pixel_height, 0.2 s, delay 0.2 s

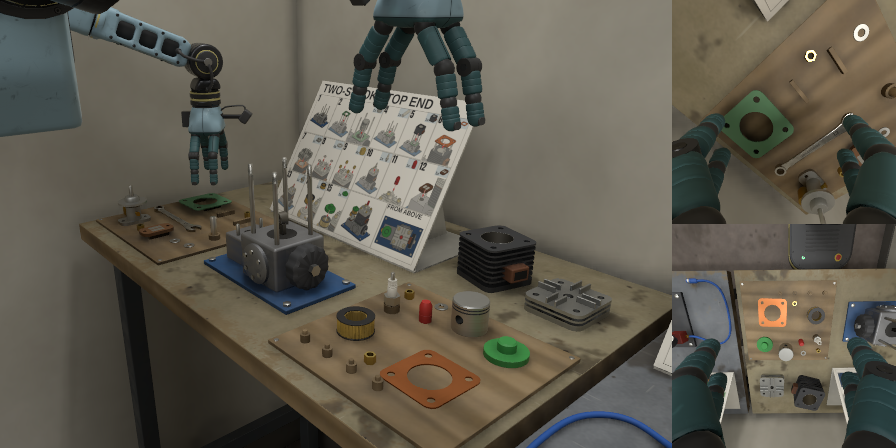R 79 98 624, 0 100 0, -65 0 76, 112, tips 19 -66 131, 19 66 131, -19 66 131, -19 -66 131. L -260 322 1206, 0 100 -1, 0 -1 -100, 107, tips 19 62 131, 19 -62 131, -19 -62 131, -19 62 131. Base. Camera 412, 0 34 94, 100 0 0

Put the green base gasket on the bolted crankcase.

R412105314500500500500 L202183050501509500501t500500500i500500500m500500500r500500500 B500500500
